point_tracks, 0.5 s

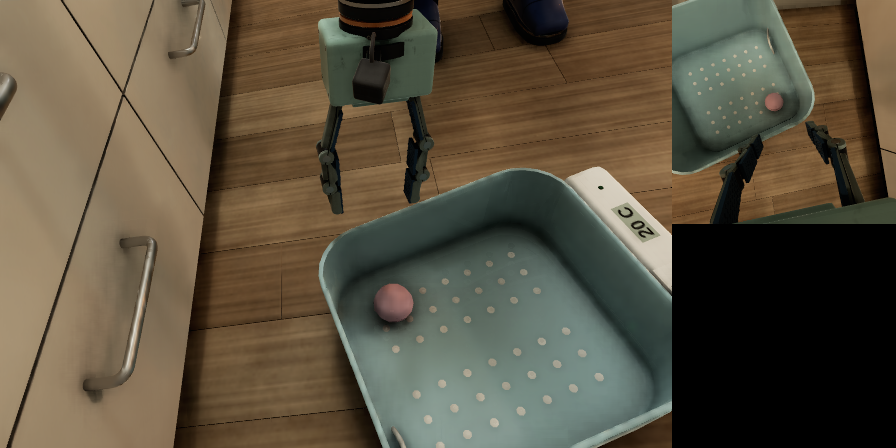R 44 -39 514, 5 74 67, -99 15 -9, 76. Camera 601, -15 -57 -81
0: (374.1, 89.2, 0.434)
1: (414.2, 182.4, 0.518)
2: (331.7, 194.2, 0.510)

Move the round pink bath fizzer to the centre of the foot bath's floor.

0: (403.0, 149.2, 0.449)
1: (433.9, 238.2, 0.527)
2: (354.1, 249.8, 0.511)
